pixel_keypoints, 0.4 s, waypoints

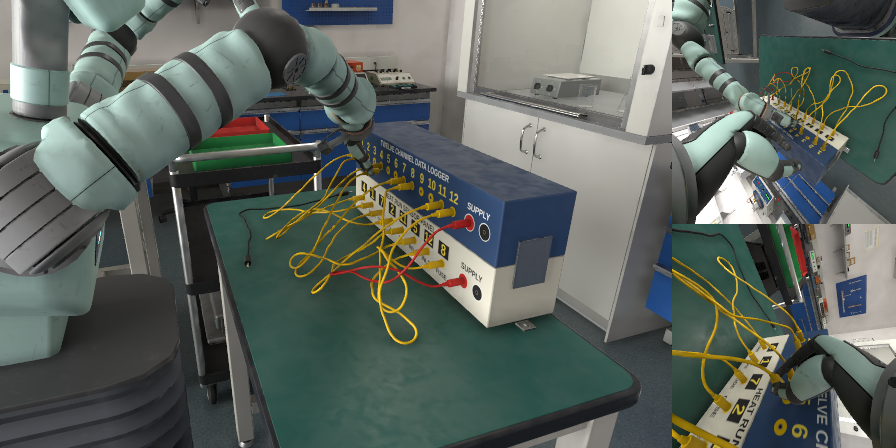R 65 -112 1018, 43 76 48, -24 -42 87, 2, tips 9 29 104, 13 49 105, 5 38 53. L -135 -381 1035, 51 46 72, -32 -68 66, 8, tips 13 -25 105, 13 -54 105, 5 -36 63. Base. Camera 458, -1 -92 -39

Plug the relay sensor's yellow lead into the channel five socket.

R508341501532420503529416498t502508498i501493498m500500500 L398162500434224502437235498t500499500i500500500m500500500 B500500500
